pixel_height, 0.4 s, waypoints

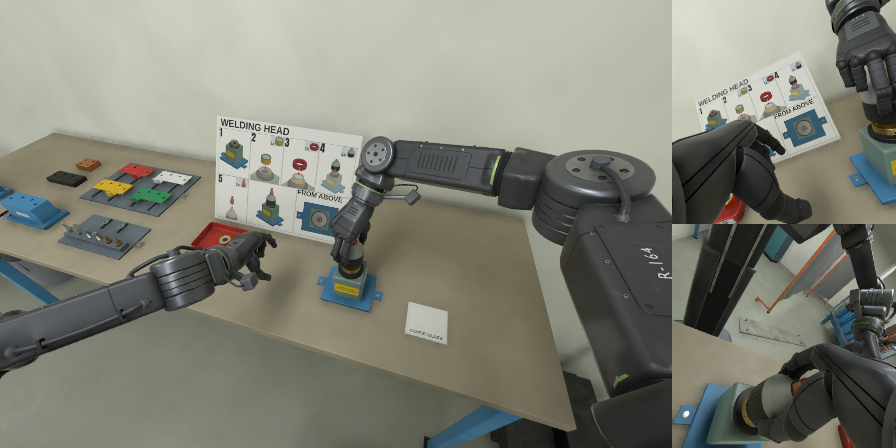R 34 457 371, -1 100 0, -68 0 -74, 45, tips 13 8 105, 20 66 105, 6 66 105, -9 36 47, -18 35 42. L -137 462 352, 34 91 24, -6 28 -96, 39, tips 13 -4 104, 13 -75 105, 6 -36 62, -8 -34 56, -18 -33 50. Base. Head -6 45. Camera 605, 0 71 70, 100 0 0

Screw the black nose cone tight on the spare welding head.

R351255134500500500485t501522497i499489499m500489498r500500500l500500500 L269259143500500500499t500500500i500500500m500500500r500500499l500500500 B500500500
